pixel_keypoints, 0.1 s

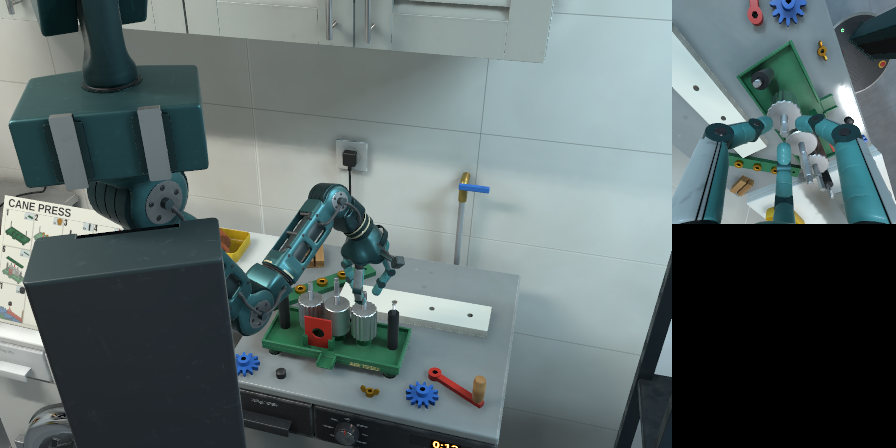R 60 141 1462, 2 84 54, -97 13 -18, 32, tips 0 -24 153, 21 12 153, -21 12 152. Base. Camera 1929, -2 -84 -54

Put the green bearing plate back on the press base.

R528525499540592499514598498t500499500i500500500m500500500 B500500500
